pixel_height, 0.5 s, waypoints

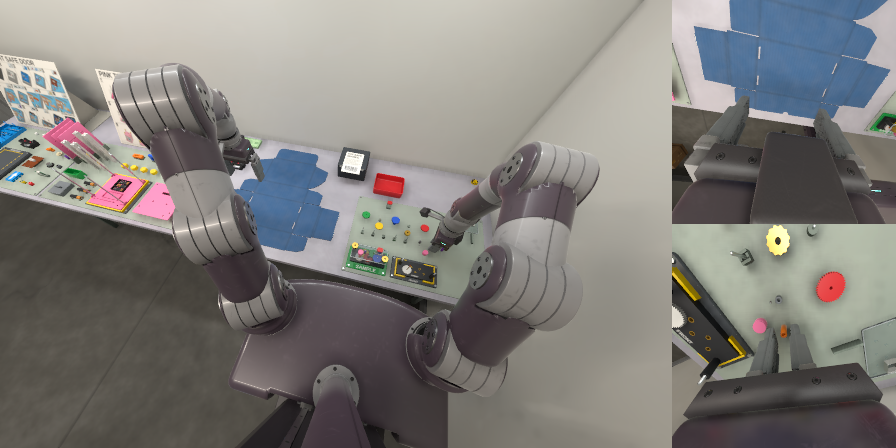R 347 725 326, -1 100 0, 48 1 87, 20. L -289 540 495, 0 100 0, 97 0 -24, 94. Base. Camera 753, 0 87 50, 100 0 0

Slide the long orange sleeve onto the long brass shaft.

R433245028500499500480 L244172212500500500500 B500500501
